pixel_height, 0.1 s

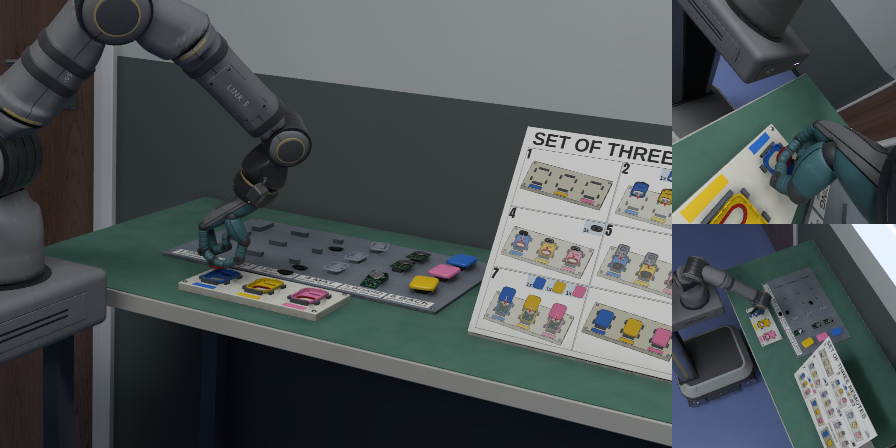R -133 478 1551, 12 99 -6, -91 13 39, 0, tips 15 33 90, 16 43 92, 6 38 54. Base. Camera 503, 1 25 97, 100 -6 0

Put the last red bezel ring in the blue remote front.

R224269023500499500500t501504499i501496498m500500500 B500500500
